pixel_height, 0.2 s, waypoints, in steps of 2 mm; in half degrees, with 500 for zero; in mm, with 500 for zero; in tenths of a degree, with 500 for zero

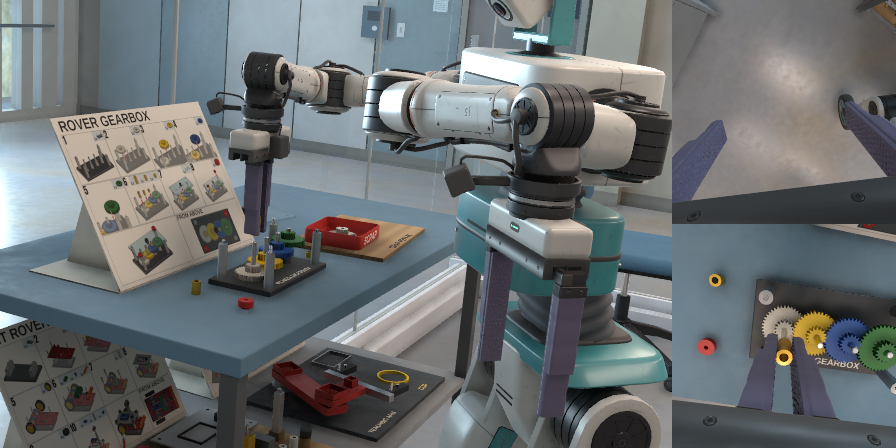R -105 396 1599, 0 100 0, 41 0 91, 15. L 211 357 911, 0 100 0, -26 0 96, 128. Base. Camera 1351, 2 23 97, 100 -8 0

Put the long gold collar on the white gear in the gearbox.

R254231472500500500485 B500500500
